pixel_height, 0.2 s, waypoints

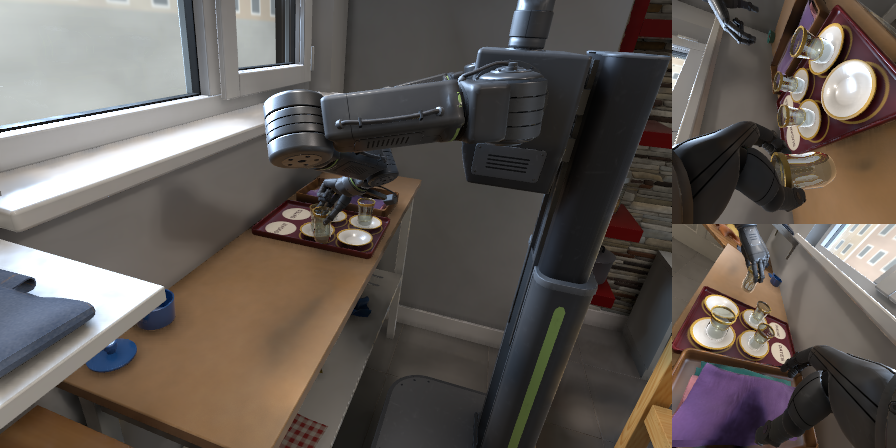R 97 363 1247, 0 100 0, -82 0 -58, 70, tips 13 -2 105, 20 80 106, 6 81 105, -8 34 55, -18 33 50. L -8 399 884, -55 83 -14, 24 0 -97, 39, tips 13 -12 104, 20 -62 105, 5 -64 105, -9 -36 47, -18 -35 43. Base. Camera 514, 2 43 90, 100 -5 0

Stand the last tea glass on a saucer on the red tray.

R360159151500501500499t500501500i500499500m500499500r500500500l500500500 L340212115500505500486t501489498i499504500m500506499r501501500l501501501 B500500500
